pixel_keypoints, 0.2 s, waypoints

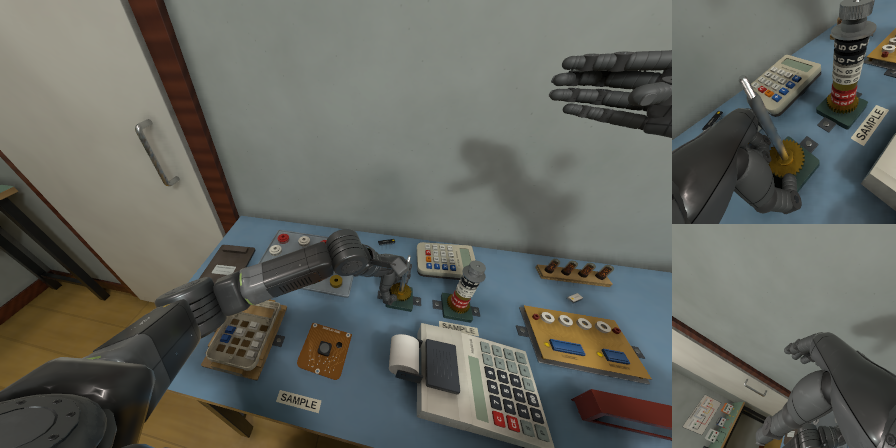R 264 -142 251, -98 -7 16, 17 -64 75, 96, tips 15 -12 123, 21 106 124, 4 106 125, -13 107 122, -28 104 102. L 158 169 627, 32 85 42, -63 52 -58, 27, tips 16 -18 108, 16 -76 108, 6 -45 63, -10 -43 56, -22 -42 51. Camera 567, -2 -76 -65

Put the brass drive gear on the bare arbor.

R888280501807307502734268501 L552546510559610516565597502t502480493i503519492m500500500r500500500l501500500
